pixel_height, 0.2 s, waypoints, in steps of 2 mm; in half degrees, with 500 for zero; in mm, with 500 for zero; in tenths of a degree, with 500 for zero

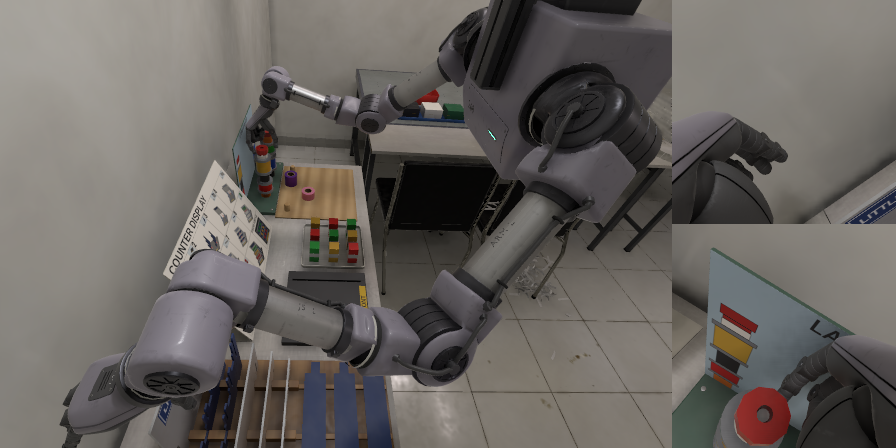R -204 604 1029, 28 95 -13, -96 28 -3, 40, tips 15 9 125, 24 84 126, 5 43 74, -11 40 66, -27 38 59. L -221 487 166, 0 100 2, 100 0 1, 96, tips 15 12 123, 26 -105 124, 5 -106 125, -16 -106 122, -40 -102 103. Base. Camera 1633, 5 68 74, 100 -7 0

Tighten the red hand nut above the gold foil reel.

R264146514500500501500t500500500i500499500m500500500r500500500l500500500 L141401573m500500500 B500500500
